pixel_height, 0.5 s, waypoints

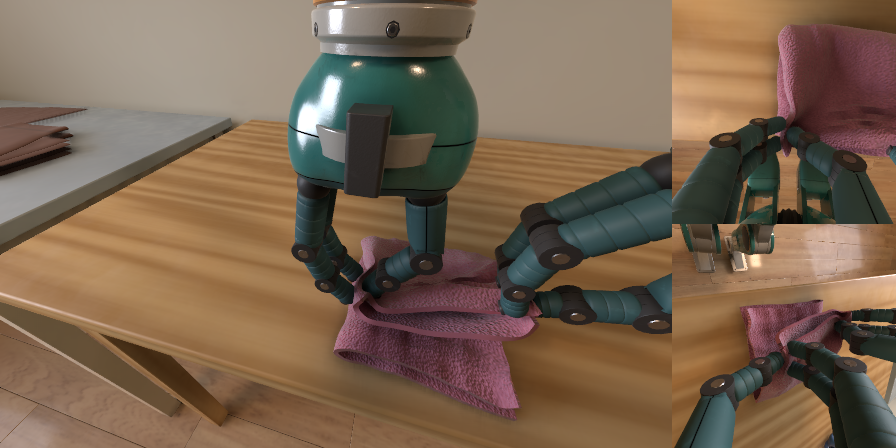R 135 142 96, -47 86 17, -82 -50 27, 0, tips 0 -8 144, 12 10 146, -12 8 145. L 19 152 120, -1 100 0, 97 1 -25, 1, tips 0 11 147, 12 -6 147, -12 -7 147. Base. Head 14 39. Camera 231, 0 63 78, 100 0 0

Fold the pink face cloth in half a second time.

R541288100500500500499t500508497i500493497m500495498 L359268090500500500499t500486494i500510495m500511495 B500500500 E500500
